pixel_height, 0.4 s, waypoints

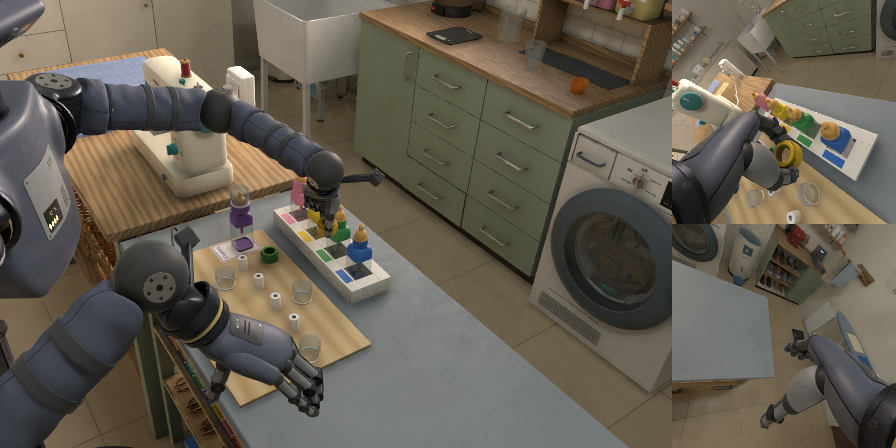R -65 609 514, 0 100 0, 100 0 6, 96, tips 15 -12 123, 21 106 124, 4 106 125, -13 107 122, -28 104 102. L 13 799 1148, 0 100 0, 5 0 -100, 39, tips 15 -18 124, 23 -72 125, 6 -72 125, -9 -41 57, -21 -41 51. Base. Camera 987, 2 57 82, 100 -4 0

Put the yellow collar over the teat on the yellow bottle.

R262392378 L323185224500442500485t501489498i500505499m500506498r499497498l500500500 B500500500
